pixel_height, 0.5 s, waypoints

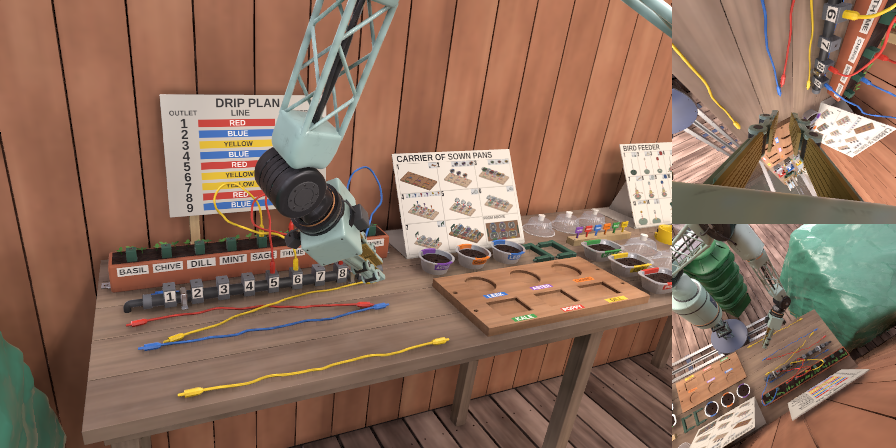R 102 457 881, 47 69 55, -13 -56 82, 24. Base. Camera 602, 2 38 92, 100 -6 0

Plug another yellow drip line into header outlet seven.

R400303098453490451500 B500500500
